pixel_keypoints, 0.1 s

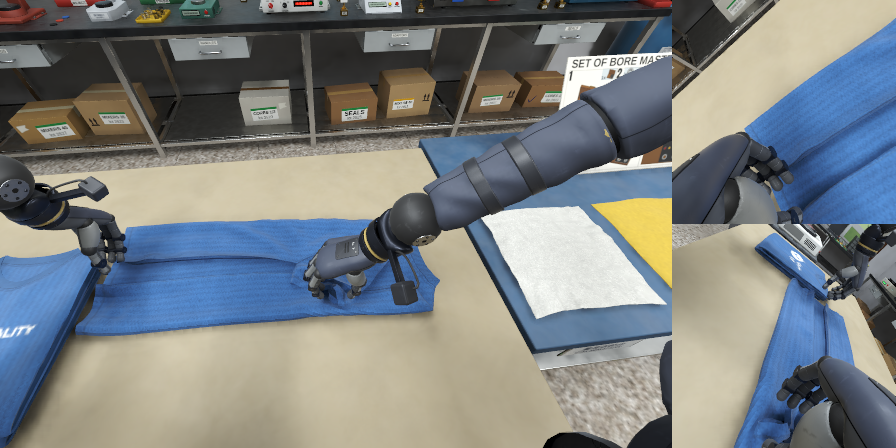R 0 126 545, -3 66 75, -100 -7 3, 41, tips 15 19 124, 21 75 125, 4 75 125, -13 76 122, -27 78 110. L -430 71 564, 5 89 45, 12 44 -89, 24, tips 15 -27 125, 21 -66 126, 4 -66 125, -12 -67 122, -28 -69 109. Base. Head -7 49. Camera 545, 0 -66 -75

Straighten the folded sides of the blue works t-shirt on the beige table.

R501544504513603503483599503t500500500i500500500m500500500r500500500l500500500 L249468501268565496283543505t500499500m500500500r500500500l500500500 E500500
